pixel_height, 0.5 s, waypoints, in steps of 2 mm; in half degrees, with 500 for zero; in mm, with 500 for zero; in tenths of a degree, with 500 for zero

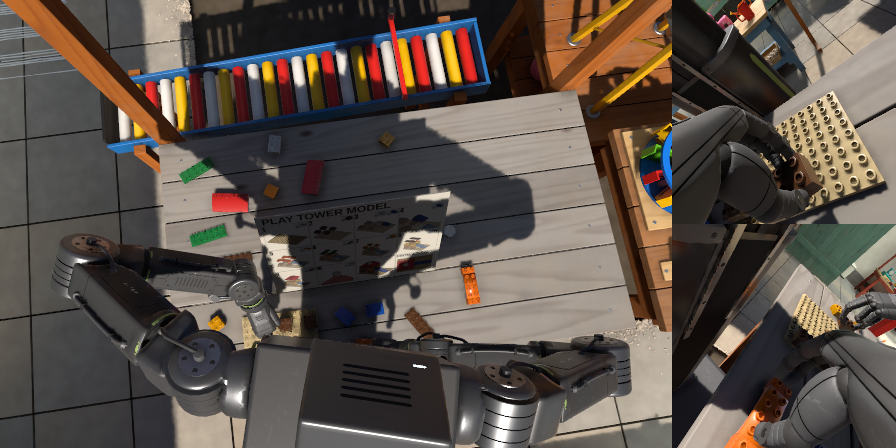R 121 1105 -130, -1 100 -1, -100 -1 -6, 42, tips 13 12 104, 20 67 105, 5 67 105, -9 34 55, -18 33 50. L -165 1114 -49, -1 100 0, -35 0 94, 27, tips 12 -19 104, 19 -58 106, 5 -59 105, -8 -34 50, -18 -33 45. Base. Camera 1933, 1 98 17, 100 -1 0

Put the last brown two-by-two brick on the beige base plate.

R379355414500500500501t500500500i500501500r500500499l500500500 L285351407499527499486t501482495i499510498m499508497r500500498l500500498 B500500500
